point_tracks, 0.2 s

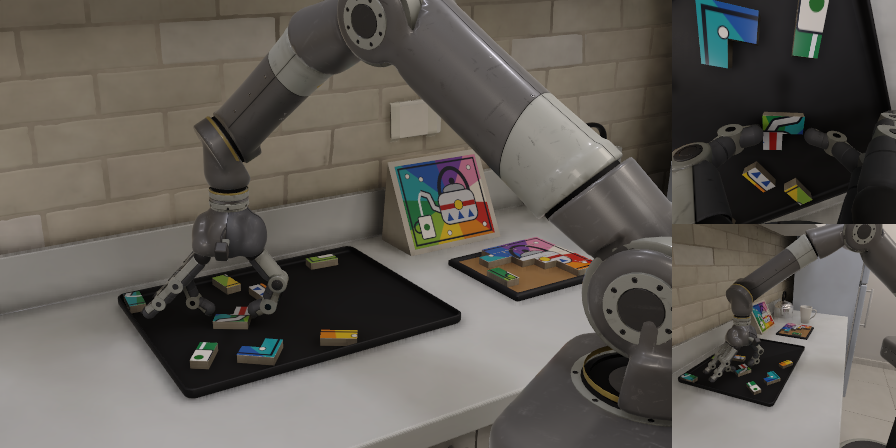R -165 138 1245, -2 94 33, -100 -4 4, 51, tips 0 -38 161, 30 122 159, 0 36 163, -30 121 160. Base. Camera 562, -1 -94 -33
0: (228.9, 239.4, 1.205)
1: (253.0, 311.5, 1.243)
2: (208.2, 309.6, 1.246)
3: (0.000, -0.038, 0.161)
4: (0.030, 0.122, 0.159)
5: (0.000, 0.036, 0.163)
6: (-0.030, 0.121, 0.160)
base: (0.000, 0.000, 0.000)

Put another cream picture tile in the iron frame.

0: (229.1, 242.0, 1.206)
1: (253.1, 314.0, 1.245)
2: (208.3, 312.0, 1.248)
3: (0.000, -0.038, 0.160)
4: (0.030, 0.126, 0.156)
6: (-0.030, 0.124, 0.157)
base: (0.000, 0.000, -0.001)
